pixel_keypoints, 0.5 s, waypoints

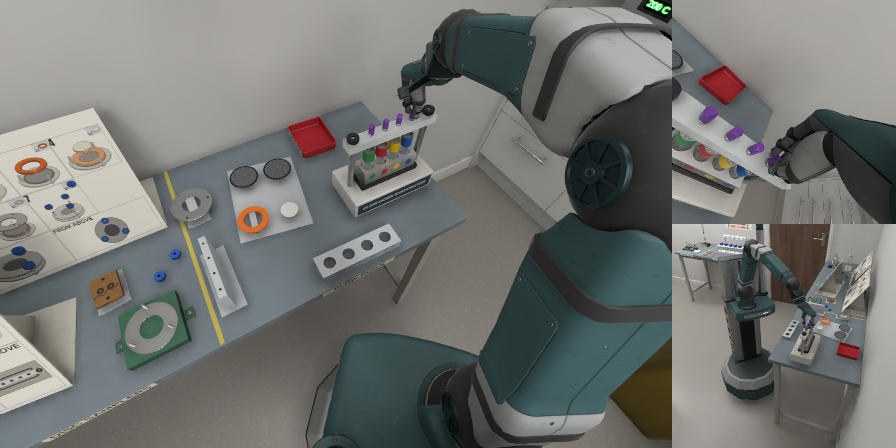R 172 -254 680, 18 48 86, -27 -82 51, 6, tips 15 34 125, 24 56 127, 6 55 125. Base. Camera 1462, 0 -53 -85

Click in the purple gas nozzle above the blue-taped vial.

R579249497581336490572317504t500492499i499512499m500511500 B500500500
